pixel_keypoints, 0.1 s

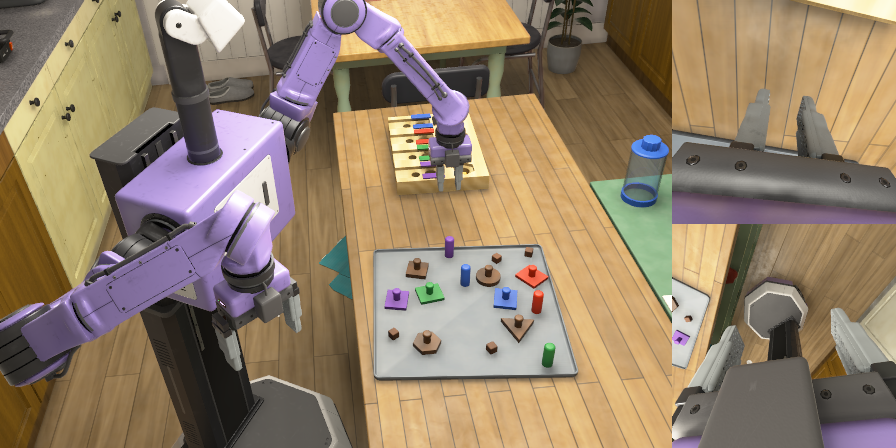R -104 167 999, 8 78 62, -77 44 -46, 94. L 275 -98 1683, 8 78 62, 100 -7 -4, 31. Base. Camera 1082, -8 -78 -62

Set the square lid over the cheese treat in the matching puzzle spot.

R415581500458641500394702500 L603399467614462469592465468 B500500500
